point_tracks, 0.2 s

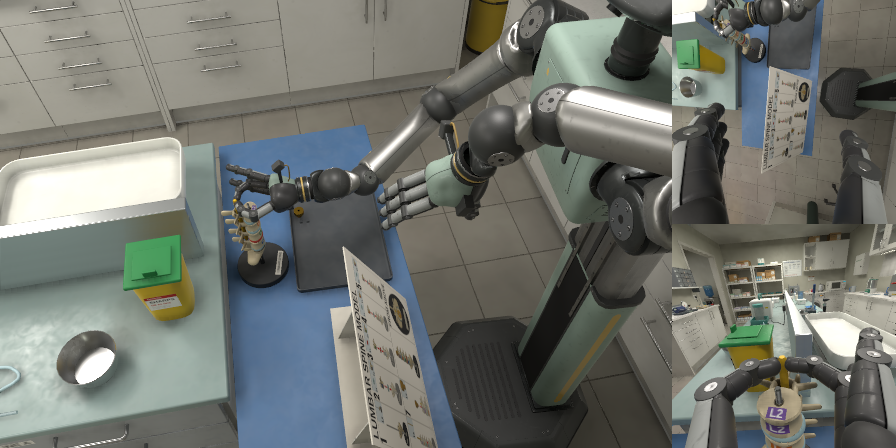R -234 -51 1318, -98 18 -4, -17 -78 60, 3, tips 0 -12 129, 23 88 141, 0 8 131, -23 84 143. L 152 -20 934, -24 39 89, 97 2 25, 126, tips 0 76 145, 23 -74 147, 0 -74 147, -23 -74 147. Base. Camera 1274, -4 -61 -79
0: (284.8, 191.6, 1.323)
1: (233.6, 204.5, 1.311)
2: (233.0, 196.9, 1.325)
3: (0.000, -0.012, 0.129)
4: (0.023, 0.088, 0.141)
5: (0.000, 0.008, 0.131)
6: (-0.023, 0.084, 0.143)
10: (459.8, 176.4, 0.827)
11: (468.9, 211.9, 0.952)
12: (385.8, 209.5, 0.916)
13: (0.000, 0.076, 0.145)
14: (0.023, -0.074, 0.147)
15: (0.000, -0.074, 0.147)
16: (-0.023, -0.074, 0.147)
base: (0.000, 0.000, 0.000)

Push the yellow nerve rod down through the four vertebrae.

0: (285.0, 191.7, 1.324)
1: (233.8, 204.1, 1.313)
2: (233.3, 197.5, 1.325)
3: (0.000, -0.007, 0.125)
4: (0.023, 0.089, 0.140)
5: (0.000, -0.001, 0.126)
6: (-0.023, 0.089, 0.140)
10: (459.8, 176.2, 0.827)
11: (469.0, 211.8, 0.952)
12: (385.8, 209.4, 0.916)
